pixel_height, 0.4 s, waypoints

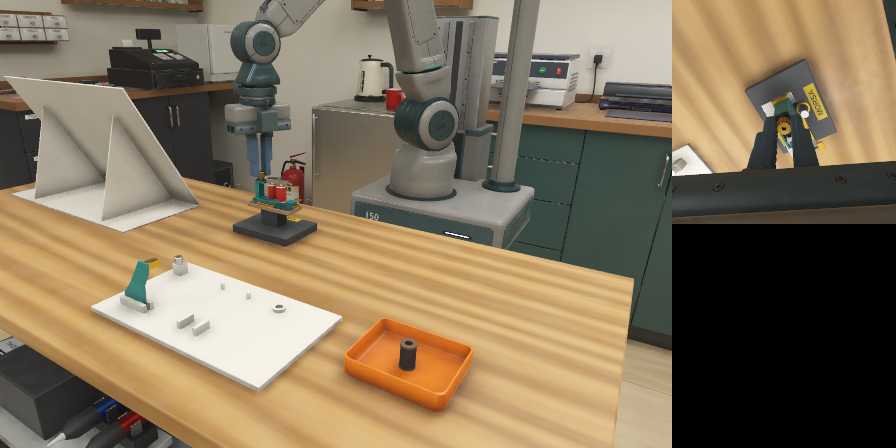R -139 233 891, 0 100 0, 81 0 59, 13. Base. Camera 353, 0 36 93, 100 -1 0

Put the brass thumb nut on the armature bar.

R259169120500612500487 B500500500
